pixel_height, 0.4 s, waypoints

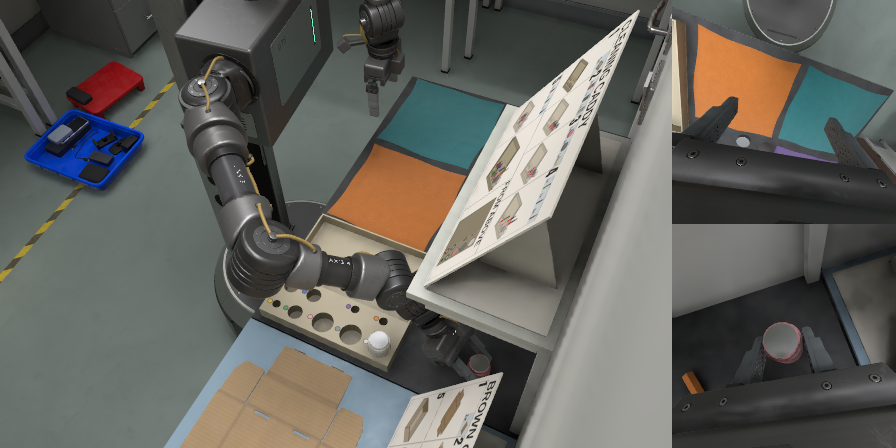R 179 1213 552, 58 73 -37, -54 0 -84, 45. L 27 1039 1145, 0 100 0, 39 0 92, 110. Base. Camera 1253, -6 80 60, 100 8 0

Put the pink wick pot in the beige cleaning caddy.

R476365045500500500494 L383093214
